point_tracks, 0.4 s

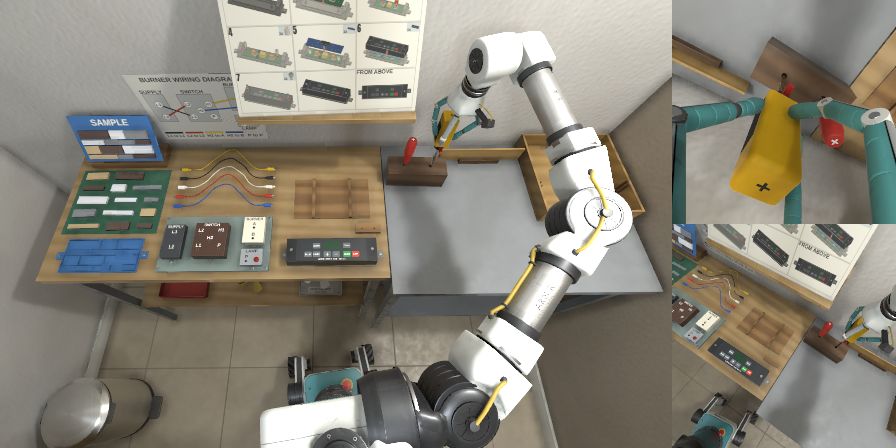R 305 -248 929, -2 29 96, -100 -3 -1, 30, tips 0 -28 198, 12 5 195, -11 21 197. Camera 954, 0 -44 -90
0: (458.7, 109.6, 0.814)
1: (451.4, 136.0, 0.929)
2: (433.9, 135.4, 0.928)
3: (0.000, -0.028, 0.198)
4: (0.012, 0.005, 0.195)
5: (-0.011, 0.021, 0.197)

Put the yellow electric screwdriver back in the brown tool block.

0: (454.9, 122.3, 0.844)
1: (445.2, 145.4, 0.961)
2: (433.4, 144.9, 0.960)
3: (0.001, 0.002, 0.188)
4: (-0.008, -0.007, 0.185)
5: (0.011, -0.005, 0.184)
